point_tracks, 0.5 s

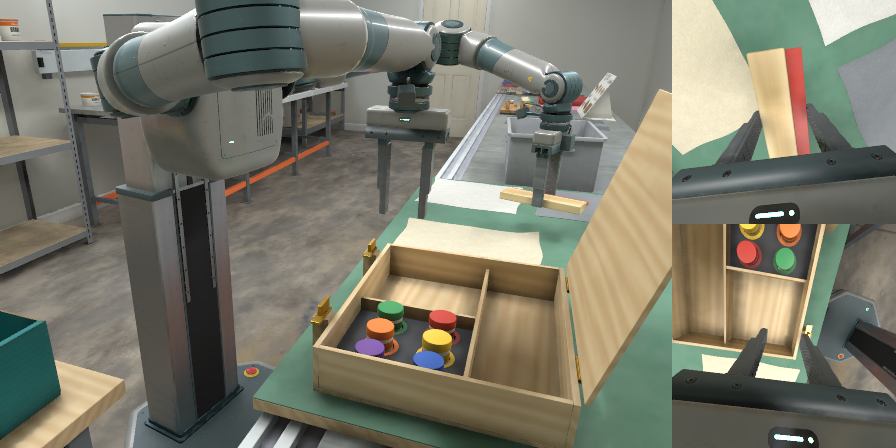R 113 -27 856, -1 94 34, -94 -12 31, 55. L 501 -63 1217, 0 94 35, 66 -26 71, 72. Base. Camera 447, 1 -94 -35
0: (406.1, 136.4, 0.815)
1: (423.8, 209.5, 0.844)
2: (380.5, 204.4, 0.868)
10: (550.2, 147.7, 1.175)
11: (549.4, 192.8, 1.249)
12: (535.6, 201.3, 1.184)
base: (0.000, 0.000, 0.000)

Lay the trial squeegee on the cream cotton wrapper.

0: (406.1, 136.4, 0.815)
1: (423.9, 209.5, 0.844)
2: (380.5, 204.5, 0.868)
10: (527.3, 145.2, 1.144)
11: (533.5, 193.6, 1.203)
12: (506.5, 198.1, 1.168)
